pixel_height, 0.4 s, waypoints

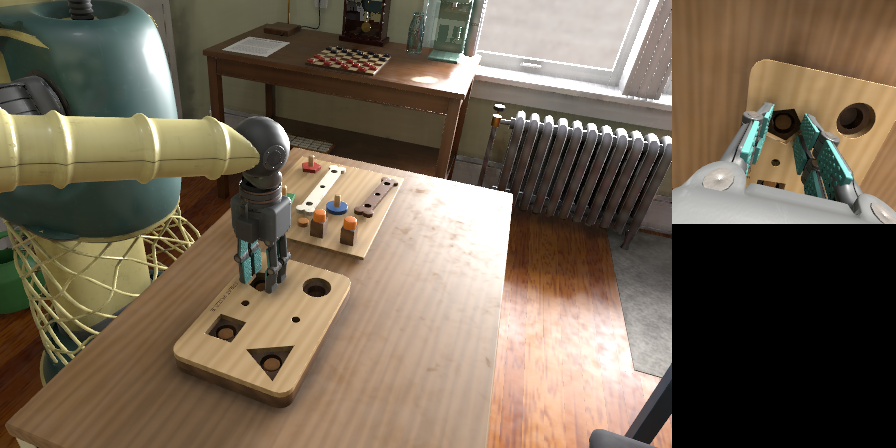R -90 541 652, 0 100 0, 90 0 -44, 38. Camera 597, 3 55 83, 100 -6 0

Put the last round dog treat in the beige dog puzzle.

R265251086500479500496
